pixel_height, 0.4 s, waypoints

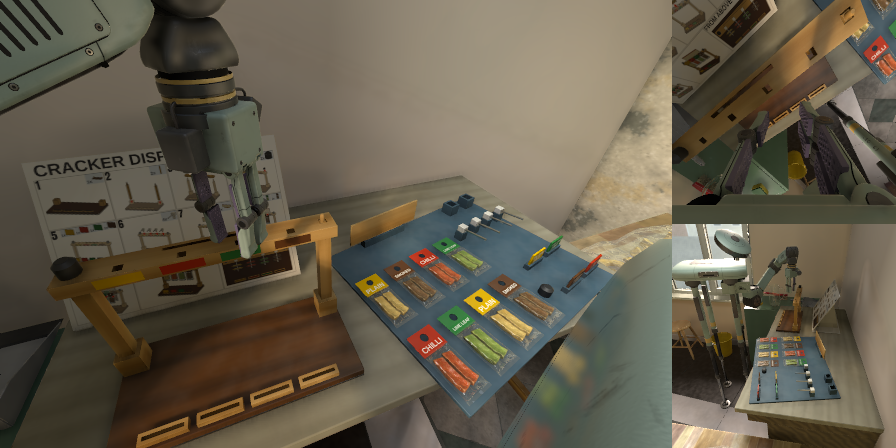R -124 213 278, -1 100 0, 95 1 -30, 38. Base. Head -40 36. Camera 495, 0 59 81, 100 0 0

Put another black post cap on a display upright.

R354231257501513499500 B500500500
